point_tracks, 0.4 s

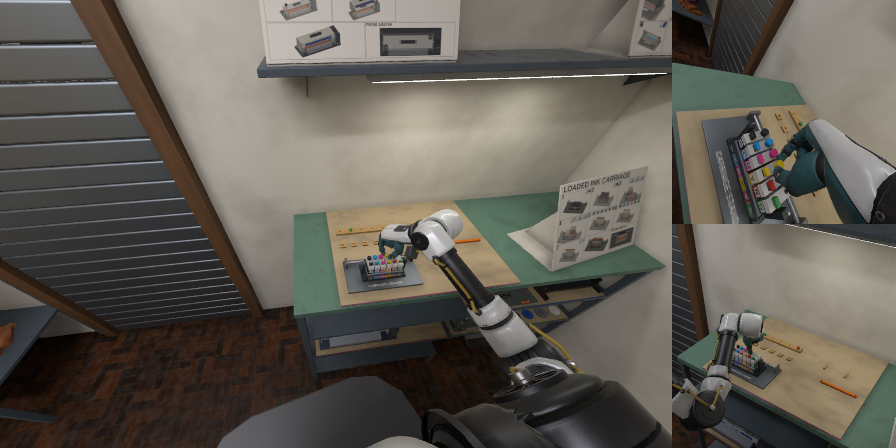R 165 96 719, -3 70 72, -73 -51 46, 1, tips 15 36 123, 17 58 125, 7 45 63, -10 43 56, -22 41 51. Base. Camera 665, 0 -72 -69
0: (394.6, 227.5, 0.633)
1: (389.0, 254.9, 0.714)
2: (383.6, 251.2, 0.724)
3: (0.015, 0.036, 0.123)
4: (0.017, 0.058, 0.125)
5: (0.007, 0.045, 0.063)
6: (-0.010, 0.043, 0.056)
7: (-0.022, 0.041, 0.051)
base: (0.000, 0.000, 0.000)

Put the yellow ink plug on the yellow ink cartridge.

0: (394.3, 230.0, 0.636)
1: (388.8, 257.1, 0.717)
2: (383.6, 253.6, 0.726)
3: (0.017, 0.050, 0.118)
4: (0.019, 0.043, 0.120)
6: (-0.011, 0.042, 0.056)
7: (-0.021, 0.041, 0.052)
